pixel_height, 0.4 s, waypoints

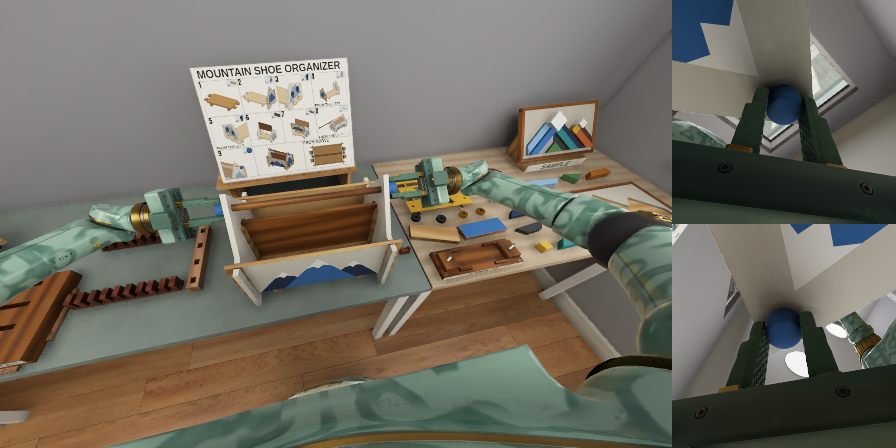R 139 367 403, -98 0 -17, 15 54 -83, 29. L -260 367 332, 98 0 18, -9 -85 52, 28. Base. Camera 629, 0 78 62, 100 0 0

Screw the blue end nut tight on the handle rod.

R393187262402500482472 L217209262591500516472 B500501500
